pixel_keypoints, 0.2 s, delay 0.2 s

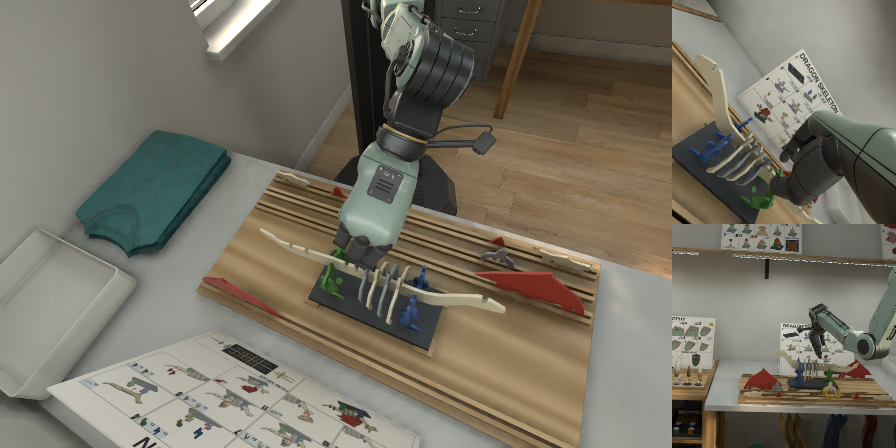R 49 35 534, -15 46 87, -38 79 -48, 13, tips 19 33 148, 20 79 150, 8 52 89, -13 48 79. Base. Camera 656, -14 -53 -84

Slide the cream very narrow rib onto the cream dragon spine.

R548427567532488545533510547t500500500i500500500m500500500r500500500 B500500500
